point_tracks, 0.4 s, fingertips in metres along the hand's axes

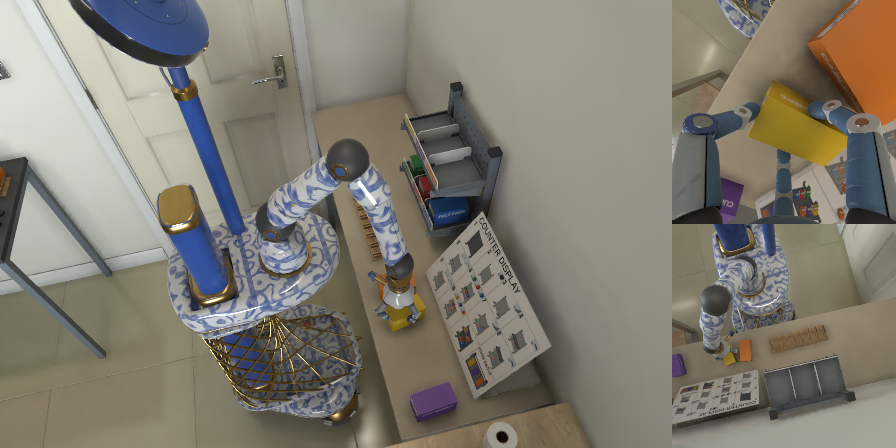R 184 257 1510, 8 61 78, 92 -35 17, 61, tips 0 -38 146, 34 19 146, -33 19 146. Base. Camera 2217, -8 -61 -79
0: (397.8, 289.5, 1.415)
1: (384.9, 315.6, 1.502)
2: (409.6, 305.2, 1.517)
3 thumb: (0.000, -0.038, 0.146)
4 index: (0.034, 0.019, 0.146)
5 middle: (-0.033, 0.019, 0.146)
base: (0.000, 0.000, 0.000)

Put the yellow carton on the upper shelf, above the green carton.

0: (398.0, 286.9, 1.405)
1: (387.4, 312.3, 1.493)
2: (407.4, 303.9, 1.505)
3 thumb: (0.000, -0.029, 0.144)
4 index: (0.020, 0.012, 0.142)
5 middle: (-0.020, 0.012, 0.142)
